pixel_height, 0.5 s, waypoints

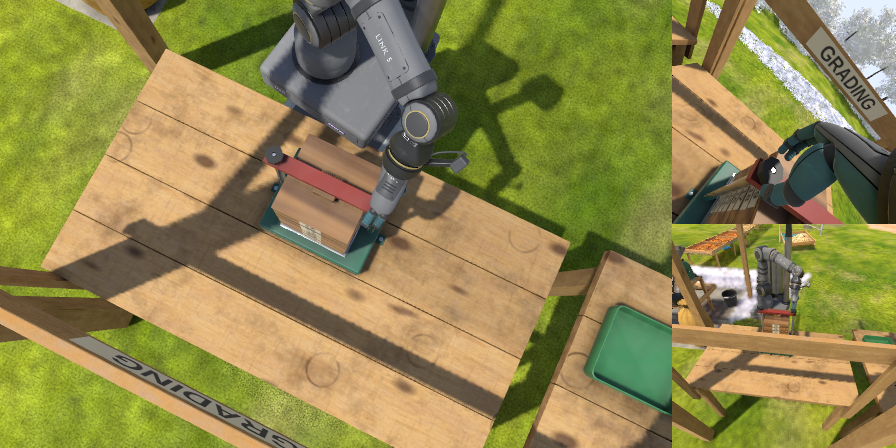R 94 913 166, 0 100 0, -55 0 -83, 43, tips 12 11 104, 18 67 105, 4 67 105. Base. Camera 1276, 1 99 15, 100 -1 0

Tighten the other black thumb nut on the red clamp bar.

R382205368499401500499t500500500i501501500m500500500 B500500500
